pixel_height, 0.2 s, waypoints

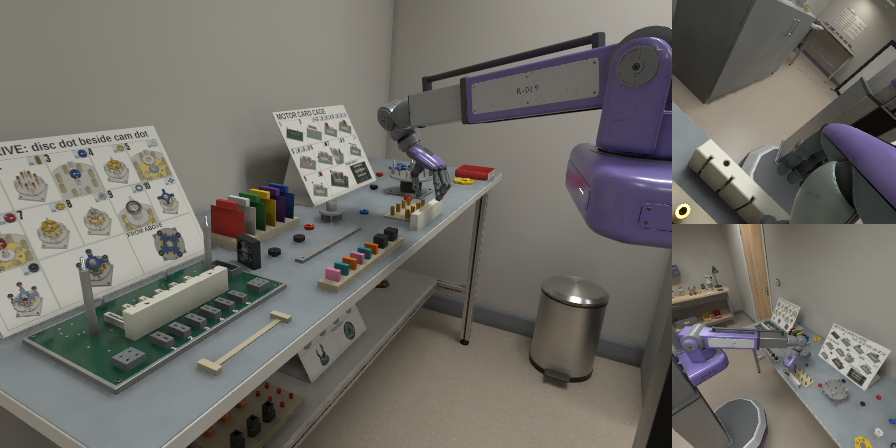R 259 317 1225, 0 100 0, 91 0 -40, 42, tips 15 19 122, 21 76 123, 4 76 123, -13 76 119, -27 78 107. Base. Camera 394, 1 32 95, 100 -2 0

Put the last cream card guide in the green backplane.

R429195070500501499501t500500500i500500500m500501500r500500500l500500500 B500500500
